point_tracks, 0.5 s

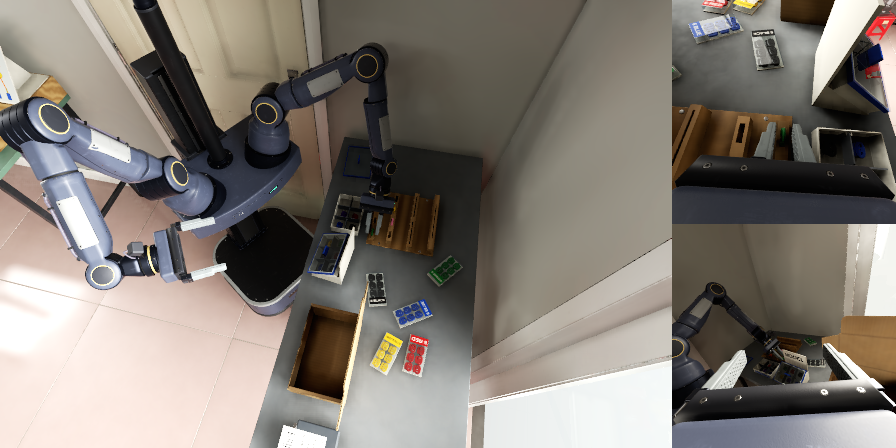R -280 46 837, 93 -24 29, 34 86 -37, 110. L 125 21 1245, -13 94 33, -97 -19 15, 23. Base. Camera 1131, -4 -50 -87
0: (158.3, 256.9, 0.803)
1: (207.8, 218.6, 0.861)
2: (220.1, 268.4, 0.812)
10: (377.3, 195.5, 1.205)
11: (365.4, 227.9, 1.248)
12: (377.6, 230.3, 1.241)
base: (0.000, 0.000, 0.000)

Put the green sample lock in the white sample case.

0: (158.4, 256.9, 0.803)
1: (207.9, 218.7, 0.861)
2: (220.1, 268.4, 0.812)
10: (377.3, 195.7, 1.206)
11: (367.5, 228.5, 1.247)
12: (375.4, 230.0, 1.243)
